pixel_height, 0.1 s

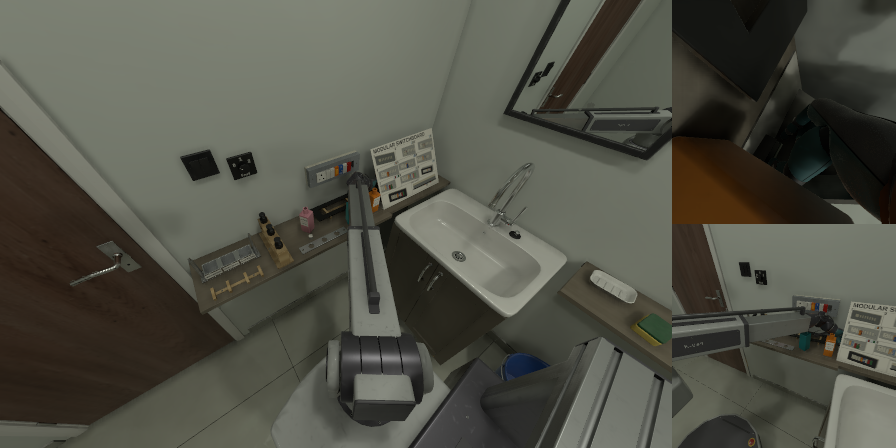R 246 741 923, 82 56 -10, -1 20 98, 16, tips 15 23 122, 15 72 123, 6 36 87, -8 31 78, -19 32 71. Base. Camera 770, 0 72 69, 100 0 0

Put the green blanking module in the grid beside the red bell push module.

R382194026500500500501t500500500i500500500m500500500r499500499l501500500
